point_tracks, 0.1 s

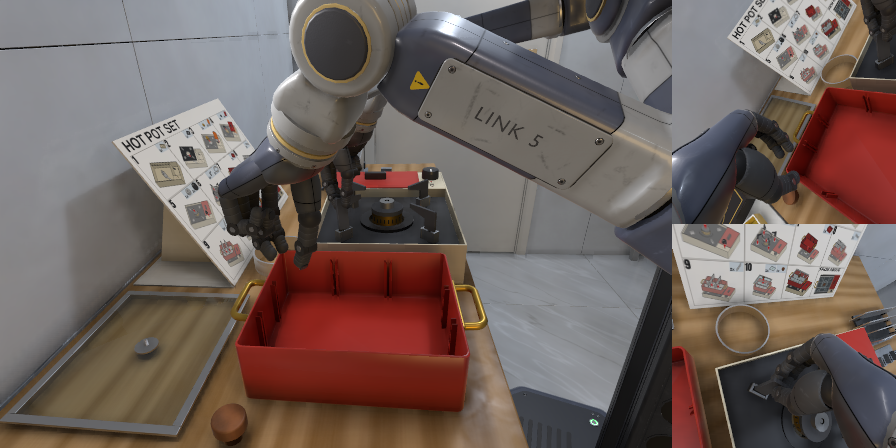R 12 -42 707, 15 97 19, -55 -8 83, 0, tips 15 40 124, 24 54 126, 7 55 125, -11 43 56, -22 41 51. L -52 28 426, 5 90 43, 75 25 -62, 24, tips 15 -27 124, 24 -66 125, 7 -66 125, -10 -40 66, -21 -39 60. Base. Camera 399, -5 -90 -43
0: (331.7, 130.3, 0.685)
1: (345.2, 199.4, 0.699)
2: (338.8, 199.1, 0.716)
3: (0.015, 0.040, 0.124)
4: (0.024, 0.054, 0.126)
5: (0.007, 0.055, 0.125)
6: (-0.011, 0.043, 0.056)
7: (-0.022, 0.041, 0.051)
10: (273.1, 137.2, 0.374)
11: (300.8, 255.7, 0.412)
12: (273.0, 243.6, 0.439)
13: (0.015, -0.027, 0.124)
14: (0.024, -0.066, 0.125)
15: (0.007, -0.066, 0.125)
16: (-0.010, -0.040, 0.066)
17: (-0.021, -0.039, 0.060)
base: (0.000, 0.000, 0.000)

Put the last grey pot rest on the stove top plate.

0: (336.7, 131.9, 0.661)
1: (346.6, 202.6, 0.693)
2: (340.0, 200.5, 0.709)
3: (0.018, 0.057, 0.118)
4: (0.022, 0.044, 0.122)
5: (0.006, 0.046, 0.121)
6: (-0.011, 0.043, 0.055)
10: (272.9, 137.6, 0.373)
11: (300.8, 256.3, 0.411)
12: (272.7, 244.0, 0.439)
